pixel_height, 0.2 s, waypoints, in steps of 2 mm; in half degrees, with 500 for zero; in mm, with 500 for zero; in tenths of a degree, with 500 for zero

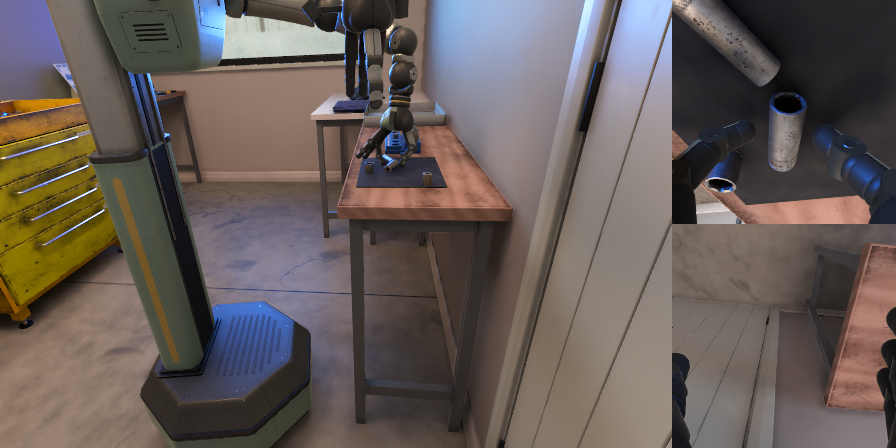R 49 65 604, 0 100 0, -5 0 100, 126, tips 0 -75 145, 23 74 147, 0 74 147, -23 74 147. L 150 299 1003, -14 96 -23, 89 1 -46, 38, tips 0 29 145, 23 -95 135, 0 -27 146, -23 -97 134. Base. Camera 1128, -2 44 90, 100 5 0

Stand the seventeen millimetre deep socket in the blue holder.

R368091531 L392159414476500512501t500500500i500494495m500500501r500495496 B500500500
